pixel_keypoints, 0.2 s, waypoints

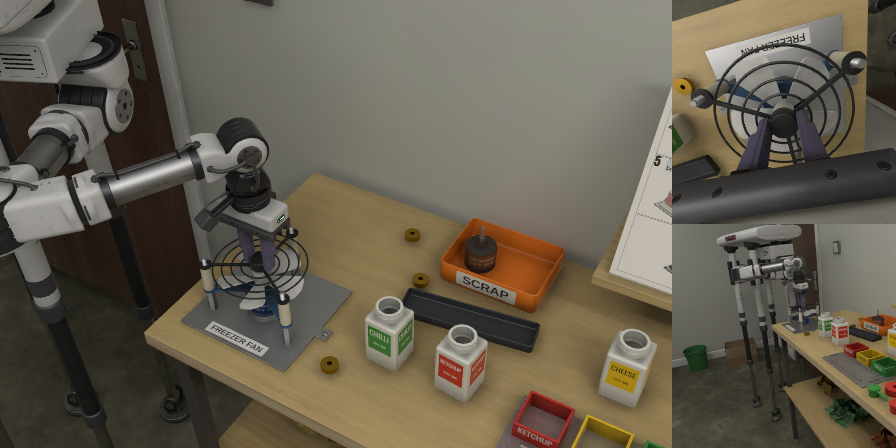R -126 56 1308, 5 77 64, -84 -32 44, 31. Base. Camera 998, -5 -76 -64

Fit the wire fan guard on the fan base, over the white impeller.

R414465501438559498408540502 B500500500
